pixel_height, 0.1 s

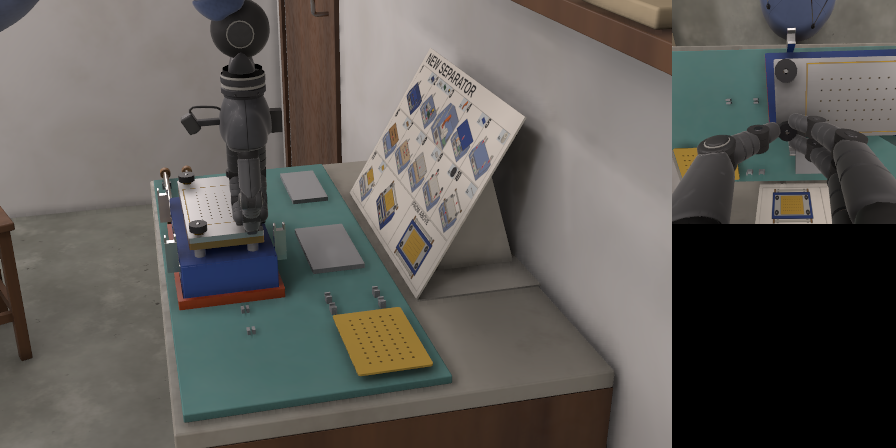R -131 518 1200, -1 100 0, -14 0 99, 10, tips 0 -16 175, 15 15 176, -15 18 177. Base. Camera 650, -1 41 91, 100 2 0

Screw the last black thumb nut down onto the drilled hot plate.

R250213133500502500490t500499500i500501500m500501500
